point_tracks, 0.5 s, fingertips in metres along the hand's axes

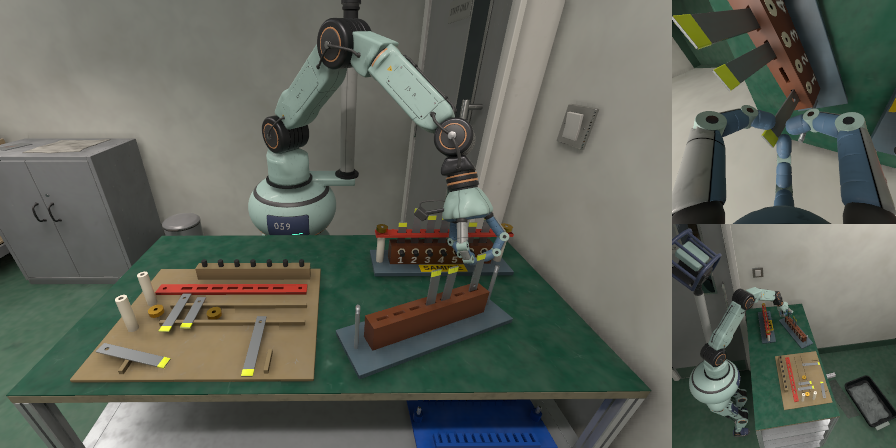R 282 77 623, 17 98 2, 64 -13 76, 17, tips 0 -19 133, 10 6 129, -16 10 133. Base. Camera 493, 0 -88 -47
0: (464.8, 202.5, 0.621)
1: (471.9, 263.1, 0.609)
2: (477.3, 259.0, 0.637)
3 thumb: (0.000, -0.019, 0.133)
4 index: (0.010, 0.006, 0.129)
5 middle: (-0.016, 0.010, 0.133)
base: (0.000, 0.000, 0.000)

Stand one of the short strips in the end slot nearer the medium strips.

0: (463.7, 208.1, 0.626)
1: (471.8, 267.4, 0.620)
2: (475.0, 264.9, 0.637)
3 thumb: (0.000, -0.015, 0.131)
4 index: (0.010, 0.006, 0.130)
5 middle: (-0.012, 0.004, 0.129)
